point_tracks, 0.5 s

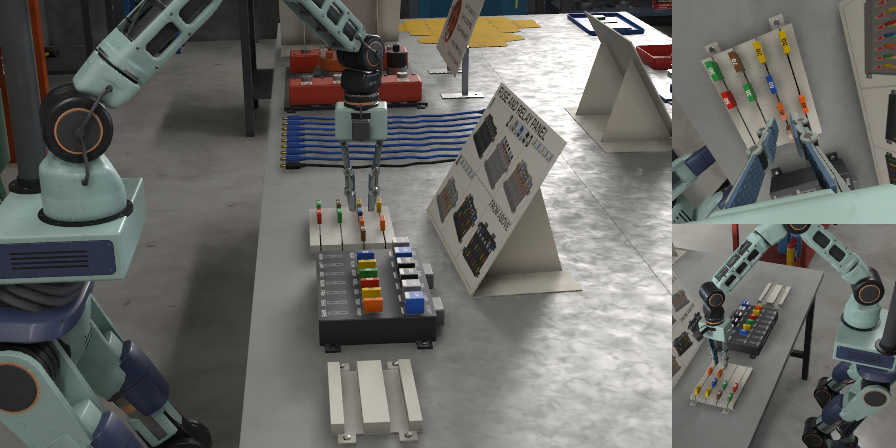R 49 -47 2014, 2 94 34, 100 0 -4, 23. Base. Camera 1558, -3 -93 -36
0: (360.4, 136.7, 1.973)
1: (349.6, 198.1, 2.015)
2: (372.3, 198.0, 2.013)
base: (0.000, 0.000, 0.000)

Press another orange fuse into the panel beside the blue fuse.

0: (359.9, 140.2, 1.983)
1: (349.4, 201.3, 2.025)
2: (371.9, 200.6, 2.026)
